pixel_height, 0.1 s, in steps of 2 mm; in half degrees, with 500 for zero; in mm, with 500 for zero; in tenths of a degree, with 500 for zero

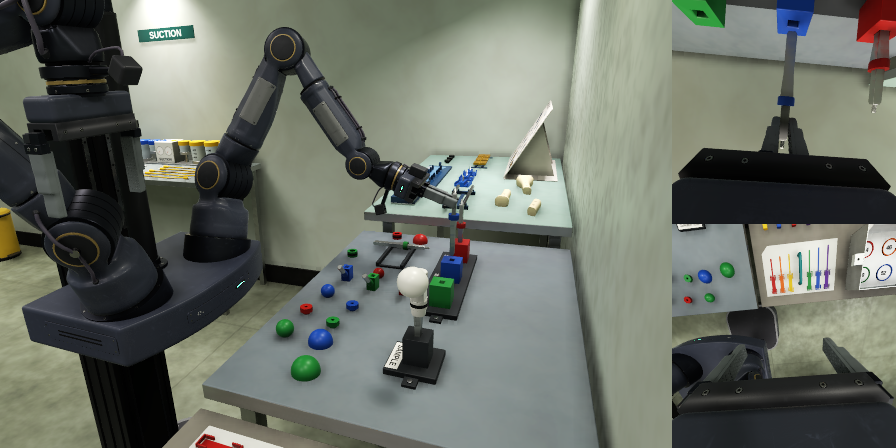R -301 135 567, 0 100 0, -39 0 -92, 110. L 247 292 1012, 86 35 -36, 39 0 92, 11. Base. Camera 1294, -1 31 95, 100 4 0

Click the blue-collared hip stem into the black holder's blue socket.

R099193579500500500500 L450202499499500499489
